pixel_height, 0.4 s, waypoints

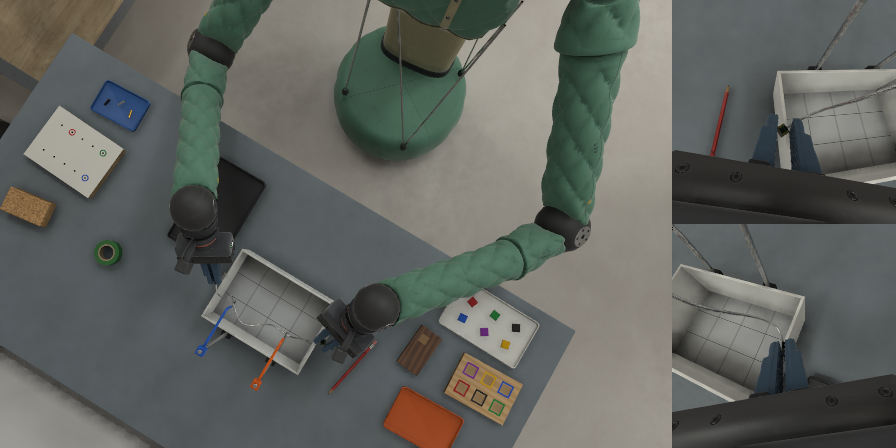R -262 1038 -33, 1 76 -66, -100 0 -2, 5. L -20 1039 -175, -49 75 -44, -67 -1 74, 15. Camera 1174, 1 100 8, 100 -1 0

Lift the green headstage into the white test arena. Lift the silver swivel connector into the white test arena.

R231285116500504500495 L307331115500497500485
